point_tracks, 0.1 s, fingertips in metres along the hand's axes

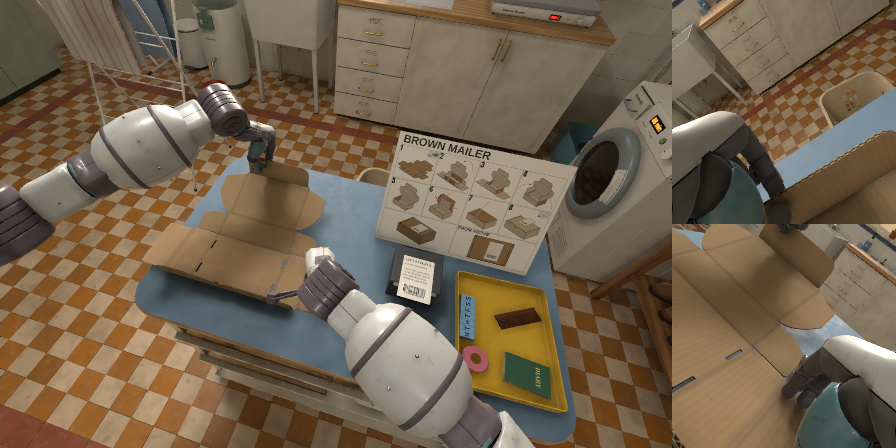R -46 153 776, -5 61 79, -1 -79 61, 95, tips 21 0 153, 30 116 154, 6 116 154. L -209 -171 907, -7 67 74, -27 70 -66, 0, tips 24 -47 133, 27 -68 136, 9 -56 78. Base. Camera 730, 5 -61 -79
0: (316.5, 259.7, 0.680)
1: (316.0, 306.4, 0.740)
2: (317.1, 264.1, 0.811)
3 thumb: (0.021, 0.000, 0.153)
4 index: (0.030, 0.116, 0.154)
5 middle: (0.006, 0.116, 0.154)
10: (259.1, 127.7, 0.818)
11: (262.0, 166.6, 0.900)
12: (264.9, 162.7, 0.913)
13 thumb: (0.024, -0.047, 0.133)
14 index: (0.027, -0.068, 0.136)
15 middle: (0.009, -0.056, 0.078)
base: (0.000, 0.000, 0.000)

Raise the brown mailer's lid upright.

0: (317.1, 263.2, 0.695)
1: (316.1, 310.8, 0.751)
2: (317.2, 266.9, 0.827)
3 thumb: (0.024, -0.001, 0.153)
5 middle: (0.004, 0.127, 0.155)
10: (260.4, 126.5, 0.819)
11: (263.1, 165.6, 0.900)
12: (266.0, 161.7, 0.913)
13 thumb: (0.024, -0.046, 0.133)
14 index: (0.027, -0.069, 0.136)
